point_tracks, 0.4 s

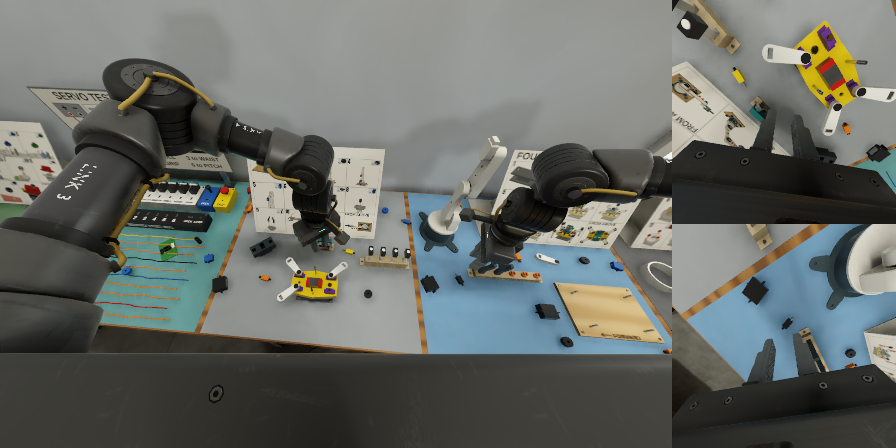R 367 93 589, 0 58 82, 35 -76 54, 26. L -47 59 635, 0 57 82, -84 45 -31, 23. Base. Head 0 55. Camera 1478, 0 -57 -82
0: (502.2, 233.9, 0.491)
1: (474.2, 266.1, 0.577)
2: (474.5, 251.3, 0.602)
10: (315.6, 219.0, 0.537)
11: (312.0, 247.4, 0.629)
12: (325.0, 240.2, 0.642)
base: (0.000, 0.000, 0.000)
head: (0.001, 0.959)

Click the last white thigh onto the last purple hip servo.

0: (533.1, 230.5, 0.504)
1: (495.1, 258.8, 0.595)
2: (506.8, 251.6, 0.608)
10: (262.7, 225.6, 0.514)
11: (267.5, 254.9, 0.605)
12: (281.0, 246.0, 0.620)
